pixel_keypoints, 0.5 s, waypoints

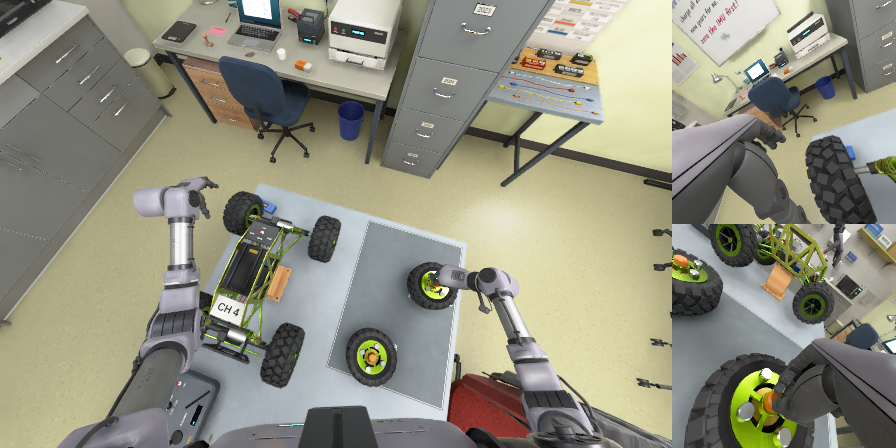R 399 231 870, 0 36 93, -93 -34 13, 4, tips 15 38 124, 21 56 125, 5 58 125, -11 41 63, -27 38 57. L -439 -83 783, 0 36 93, 4 93 -36, 96, tips 15 12 123, 26 -105 124, 5 -106 125, -16 -106 122, -40 -102 103. Base. Camera 1772, 0 -36 -93

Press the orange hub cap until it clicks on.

R617581492608591491596584495t500487500i501513500m500511500r500500503l500500502 L354436499 B500500500
